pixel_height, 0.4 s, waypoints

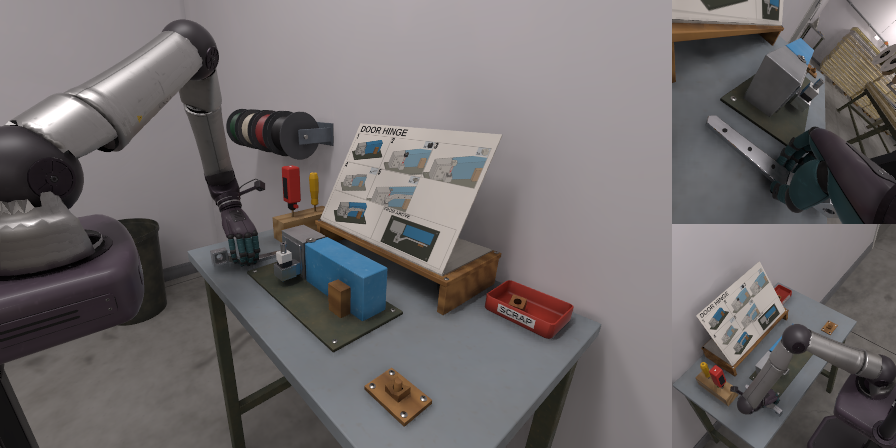R -236 401 814, 0 100 0, 59 0 -81, 22, tips 15 28 124, 21 64 125, 4 64 125, -12 64 121, -28 63 109. Base. Camera 416, 0 35 94, 100 1 0

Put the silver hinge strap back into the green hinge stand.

R248253025499500500485t503529489i499483495m500490497r500498499l500499500 B500500500
